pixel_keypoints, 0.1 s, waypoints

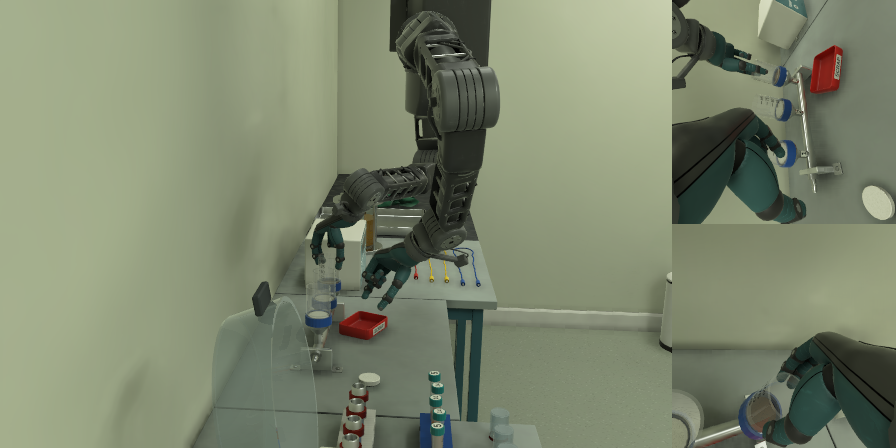R -17 91 1901, 0 97 24, -68 -18 71, 49, tips 16 13 125, 24 77 126, 6 77 126, -10 40 66. L 80 156 1624, -52 85 -4, 41 22 -88, 38, tips 15 -11 125, 15 -83 126, 6 -44 74, -10 -40 66. Base. Camera 718, 1 -97 -24

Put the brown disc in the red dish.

R492483500501555508483553492t502537490i498484496m499483494r500500497 L567537500544617498531602502t500501500i500500500m500499500r500500500 B500500500
